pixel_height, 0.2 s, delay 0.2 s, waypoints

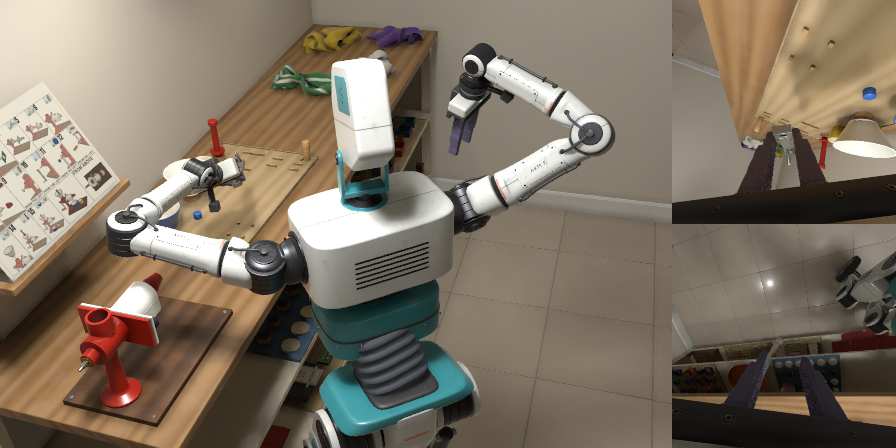R 246 945 1705, -11 96 27, -62 15 -77, 48. L -355 1093 1845, 20 56 80, -93 37 -2, 25. Base. Camera 1264, -4 56 82, 100 7 0

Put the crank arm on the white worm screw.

R459142319500500500500 L235178171500500500475 B423498537
